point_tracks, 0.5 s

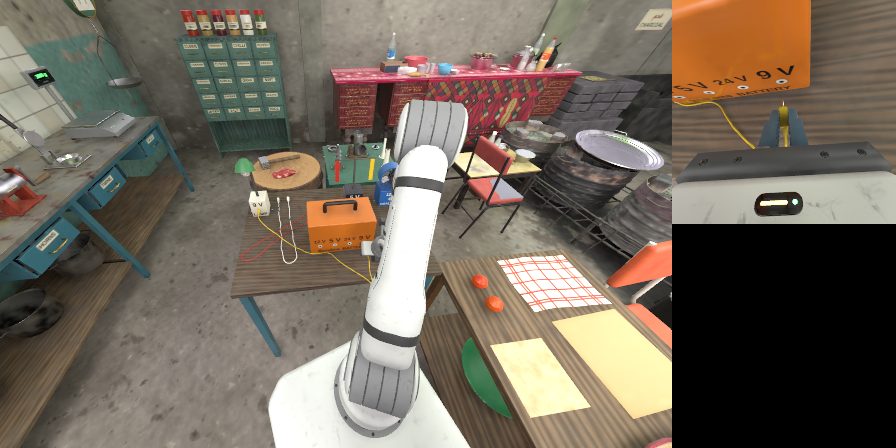R 123 106 891, -20 21 96, 98 3 20, 12. Base. Camera 757, 0 -71 -70
0: (378.4, 246.9, 0.776)
1: (362.7, 250.1, 0.888)
2: (370.5, 250.2, 0.895)
base: (0.000, 0.000, 0.000)

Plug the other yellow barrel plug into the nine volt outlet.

0: (377.0, 242.4, 0.790)
1: (363.2, 246.2, 0.903)
2: (368.0, 246.2, 0.907)
